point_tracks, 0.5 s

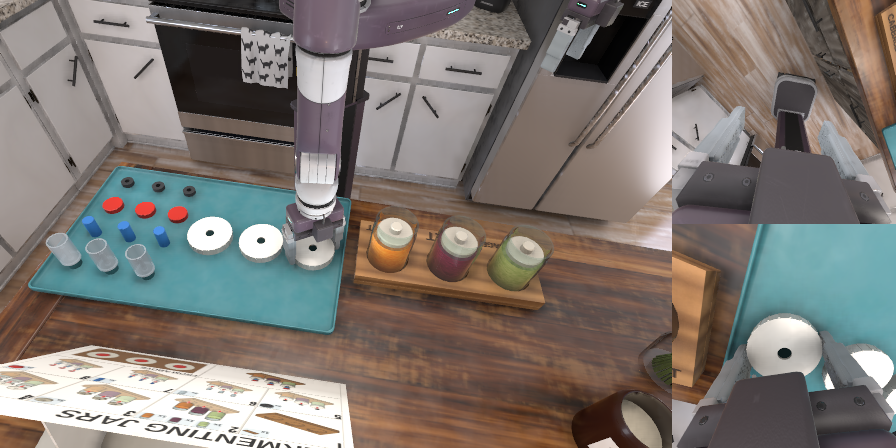R -46 49 768, -8 65 75, -89 29 -34, 86. L 465 -341 782, -8 64 76, -77 45 -45, 94. Base. Camera 641, 8 -64 -76
0: (314.3, 206.4, 0.677)
1: (335.6, 239.3, 0.786)
2: (287.2, 255.7, 0.750)
10: (597.6, -8.6, 0.691)
11: (547.9, 63.4, 0.756)
12: (575.9, 49.4, 0.808)
base: (0.000, 0.000, 0.000)

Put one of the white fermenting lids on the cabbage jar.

0: (316.6, 179.0, 0.626)
1: (337.0, 218.6, 0.734)
2: (290.1, 234.4, 0.700)
10: (597.6, -8.6, 0.691)
11: (547.9, 63.4, 0.756)
12: (575.9, 49.5, 0.808)
